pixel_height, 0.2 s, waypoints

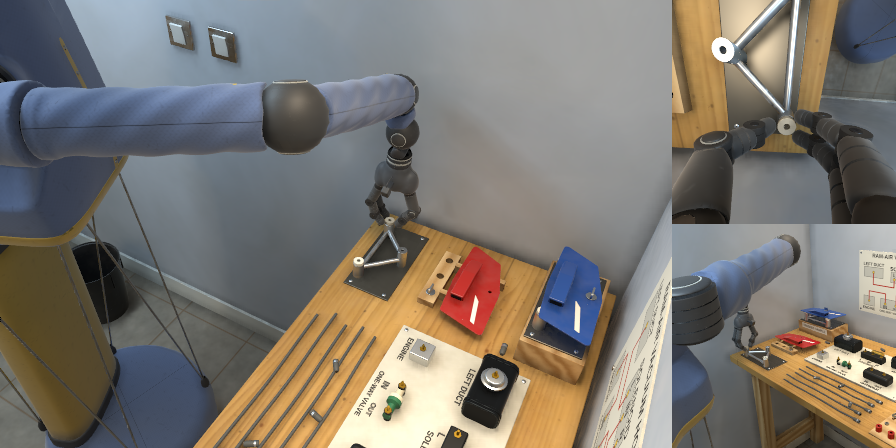R 148 1004 1156, -3 100 2, -88 -3 48, 22, tips 0 -22 177, 15 23 178, -15 22 178. Base. Camera 1067, 0 66 75, 100 0 0

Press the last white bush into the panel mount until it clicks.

R391214073500500499502t500499500i500500500m500501500 B500500500
